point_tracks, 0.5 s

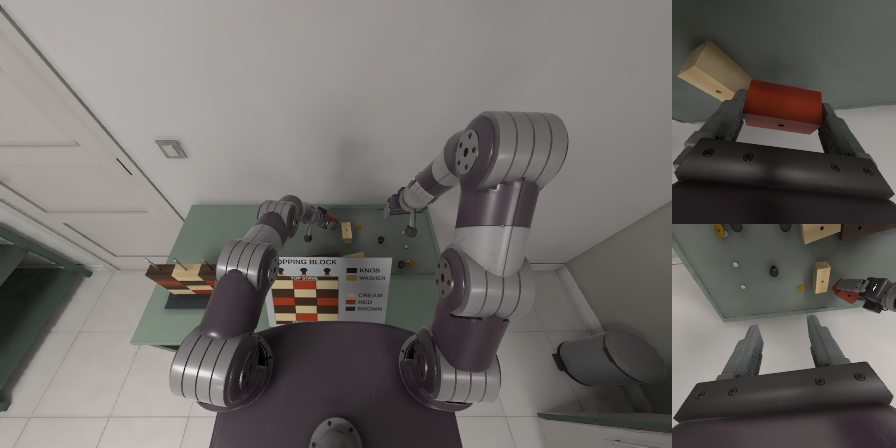R 194 -35 776, -7 22 97, -99 8 -9, 57. L -44 -9 1070, 29 14 95, -83 -45 32, 86. Base. Head 0 54. Camera 944, 0 -58 -81
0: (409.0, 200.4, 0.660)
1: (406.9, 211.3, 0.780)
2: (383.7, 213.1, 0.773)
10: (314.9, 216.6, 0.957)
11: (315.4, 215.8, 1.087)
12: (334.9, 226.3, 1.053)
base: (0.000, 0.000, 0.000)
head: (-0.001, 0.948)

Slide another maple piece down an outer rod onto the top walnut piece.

0: (371.7, 206.2, 0.790)
1: (374.9, 213.9, 0.911)
2: (354.9, 215.4, 0.904)
10: (283.6, 211.0, 0.882)
11: (288.1, 215.6, 1.010)
12: (308.1, 220.8, 0.978)
head: (0.001, 0.949)
